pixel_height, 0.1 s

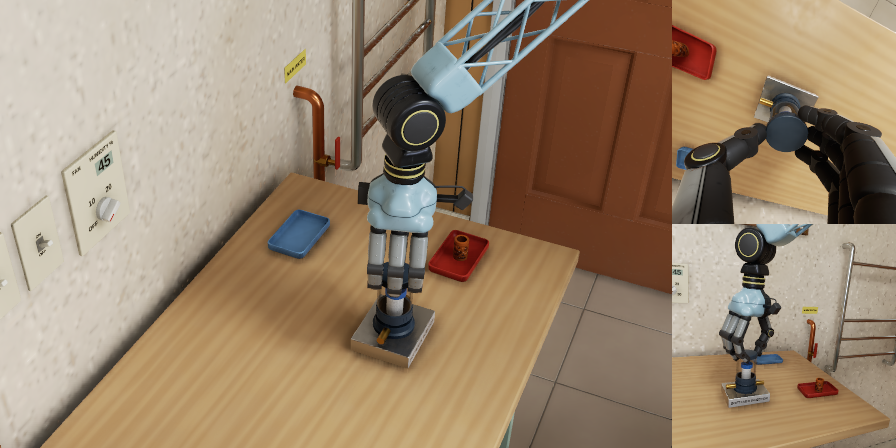R 92 938 1114, -2 100 -1, -12 -1 -99, 51, tips 0 -34 176, 30 27 177, 0 40 179, -30 28 177. Camera 1083, 0 61 79, 100 0 0

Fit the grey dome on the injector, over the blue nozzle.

R395267144500549500485t500507498i500501500m500485498r500500500
